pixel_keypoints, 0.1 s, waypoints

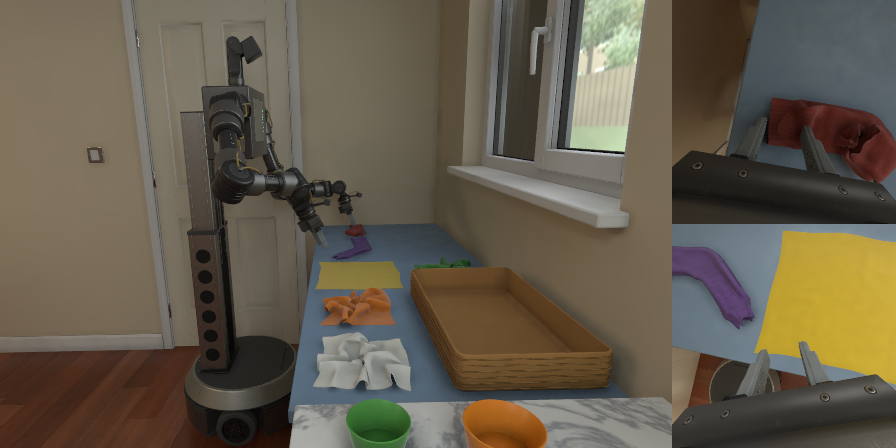R -50 70 1505, 42 83 36, 40 19 -90, 42. L 94 2 2147, 37 92 10, 0 11 -99, 47. Base. Camera 1299, -2 -97 -22

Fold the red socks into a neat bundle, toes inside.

R471486500483524500489530501 L509468498517501501517500494 B499500500
